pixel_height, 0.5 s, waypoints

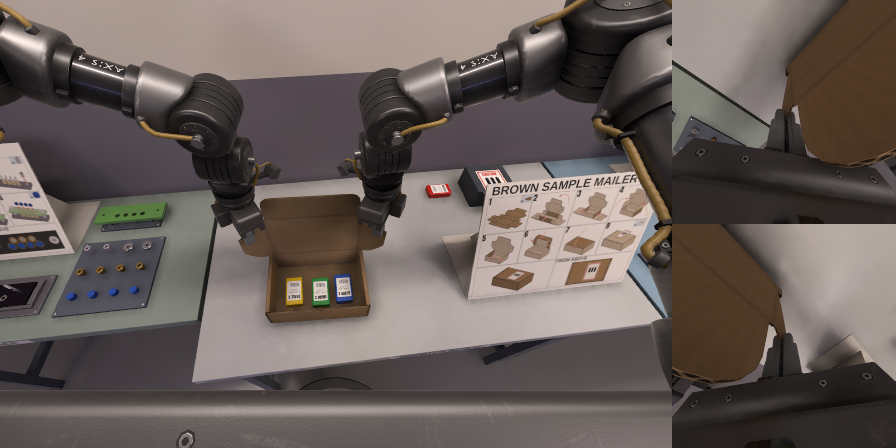R 93 501 342, 8 100 -4, 46 0 89, 2. L -187 501 324, -7 100 -5, 57 0 -82, 2. Base. Head 0 54. Camera 688, 0 81 58, 100 0 0

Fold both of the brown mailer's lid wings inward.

R375229186504545502498 L256236185504455499498 B500500500
